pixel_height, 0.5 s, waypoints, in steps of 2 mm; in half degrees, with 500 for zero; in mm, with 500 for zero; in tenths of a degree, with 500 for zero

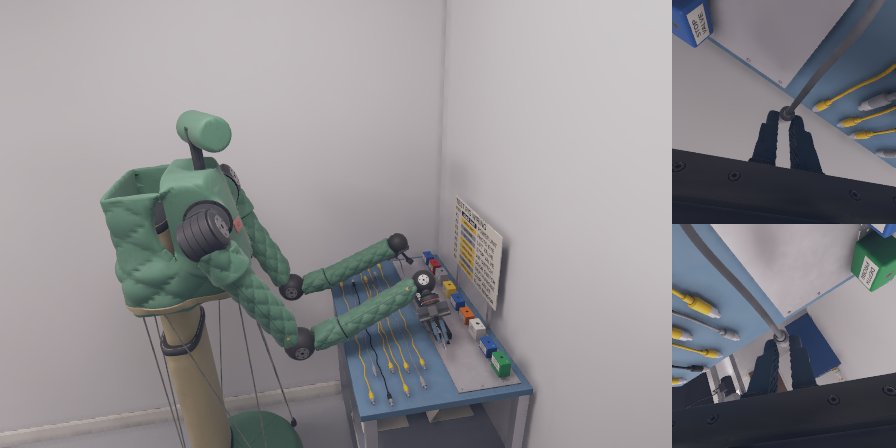R 300 1022 1194, 20 69 -70, 95 -30 -2, 14. L 209 1026 1809, 3 68 73, -90 33 -28, 14. Base. Camera 1135, -3 42 91, 100 7 0

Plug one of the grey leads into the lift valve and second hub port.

R443322082538523456486 L396246079472479451487 B500500500
